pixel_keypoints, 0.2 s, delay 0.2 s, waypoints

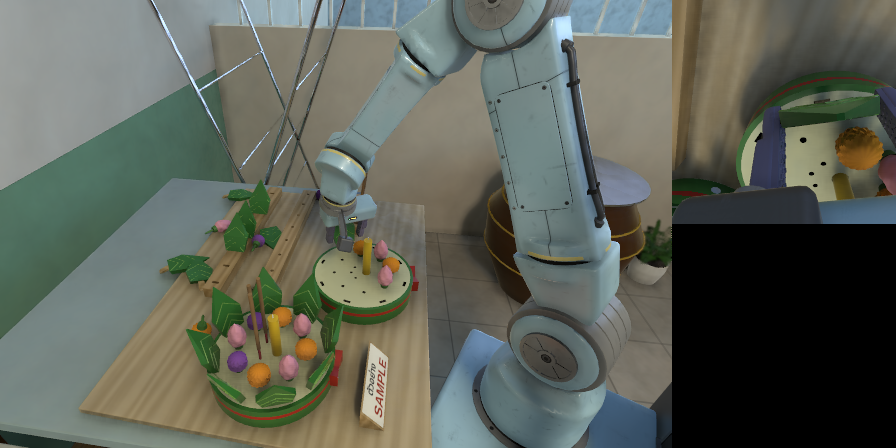R -8 26 784, -12 68 73, 93 -19 33, 57. Base. Camera 547, 1 -83 -56

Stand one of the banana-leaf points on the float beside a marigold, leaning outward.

R504431467479505470514495471 B500500500
